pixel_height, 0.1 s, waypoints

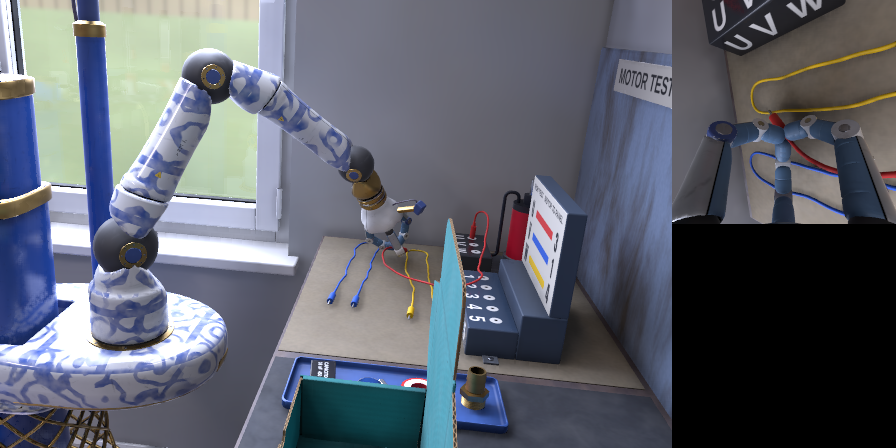R 164 470 1289, 44 82 36, -63 57 -52, 2, tips 0 -7 130, 9 3 132, -9 4 132. Base. Camera 496, 2 31 95, 100 -6 0

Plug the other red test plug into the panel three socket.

R398238050500499500498t500501500i494499497m506498496 B501500500
